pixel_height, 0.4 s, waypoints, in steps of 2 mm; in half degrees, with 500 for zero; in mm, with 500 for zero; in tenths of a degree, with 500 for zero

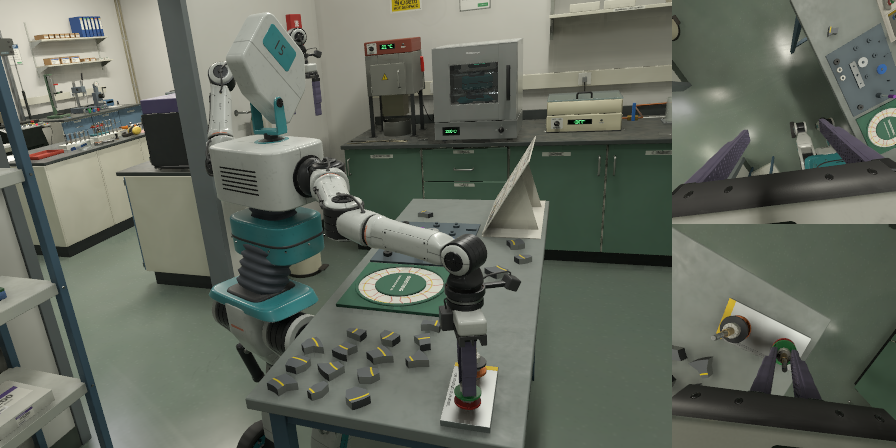R 183 629 854, 0 100 -1, -3 -1 -100, 25. L -138 242 2001, 0 100 0, 72 0 -69, 128. Base. Camera 1519, -3 32 95, 100 10 0

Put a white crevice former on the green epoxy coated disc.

R466382445500500500513
